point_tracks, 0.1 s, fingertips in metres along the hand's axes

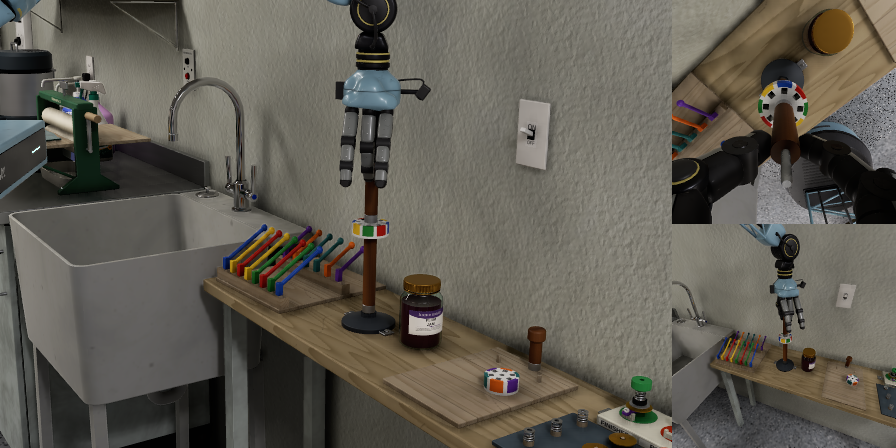R 62 -102 1625, -1 97 24, -16 23 -96, 18, tips 0 -21 176, 30 101 174, 0 20 178, -30 95 176. Camera 612, 1 -97 -25
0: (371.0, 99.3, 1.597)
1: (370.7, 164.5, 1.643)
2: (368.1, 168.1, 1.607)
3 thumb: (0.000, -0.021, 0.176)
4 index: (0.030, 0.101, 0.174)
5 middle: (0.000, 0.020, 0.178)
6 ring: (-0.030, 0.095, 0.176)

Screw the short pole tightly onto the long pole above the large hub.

0: (372.2, 98.9, 1.596)
1: (373.8, 164.9, 1.634)
2: (367.4, 166.7, 1.616)
3 thumb: (0.000, -0.009, 0.171)
5 middle: (0.000, 0.003, 0.171)
